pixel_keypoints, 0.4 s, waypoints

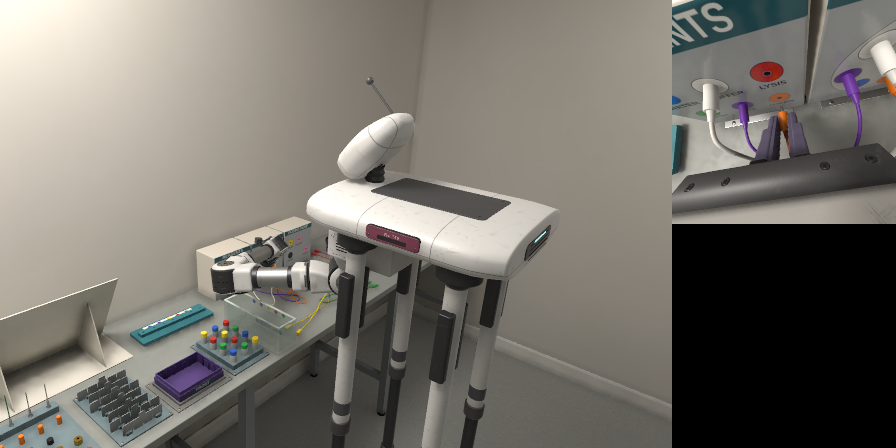R -340 208 1929, -54 56 63, 61 -25 75, 12. Base. Camera 966, 6 -93 -35

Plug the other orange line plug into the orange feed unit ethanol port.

R427553501413577503416575499 B500500500
